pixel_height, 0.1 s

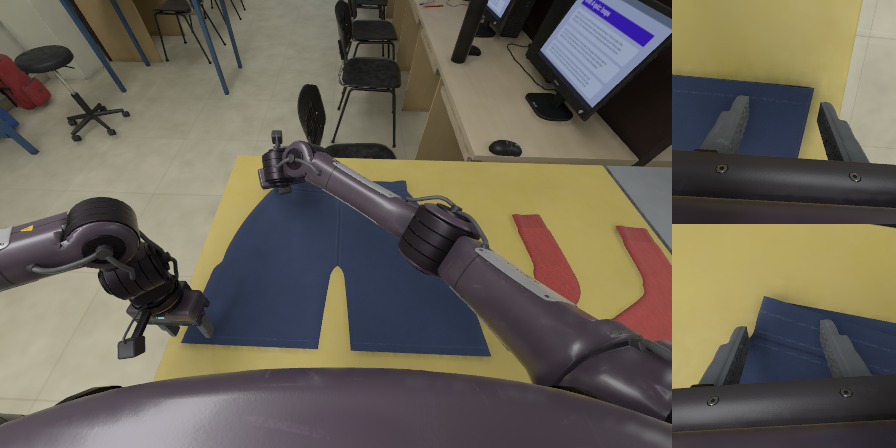R -150 560 540, -14 80 59, 97 0 24, 62. L -292 560 127, 0 98 -18, -100 0 4, 60. Base. Head 0 55. Camera 739, 0 82 57, 100 0 0

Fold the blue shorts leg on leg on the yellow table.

R283181173 L192330173 B500500500
